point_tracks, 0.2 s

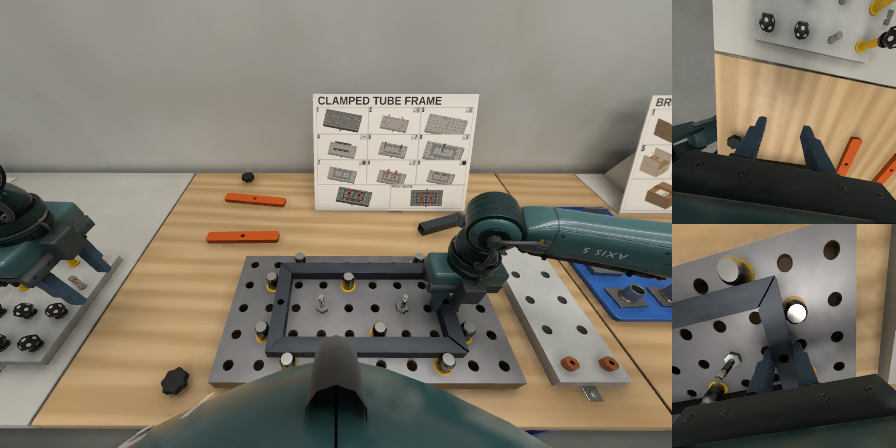R 200 146 484, -1 71 70, 100 1 0, 25. L -392 91 415, 0 70 71, 5 -71 70, 48. Base. Head 0 45. Camera 1352, 0 -71 -71
0: (466.9, 262.5, 0.400)
1: (431.3, 302.1, 0.484)
2: (455.7, 302.3, 0.484)
10: (22.8, 228.0, 0.330)
11: (101.3, 262.7, 0.439)
12: (70.7, 300.0, 0.392)
base: (0.000, 0.000, 0.000)
head: (0.000, 0.785)

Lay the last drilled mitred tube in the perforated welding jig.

0: (465.8, 264.4, 0.402)
1: (437.1, 303.3, 0.486)
2: (447.9, 303.4, 0.486)
10: (22.8, 228.0, 0.330)
11: (101.3, 262.7, 0.439)
12: (70.7, 300.0, 0.391)
head: (-0.002, 0.785)
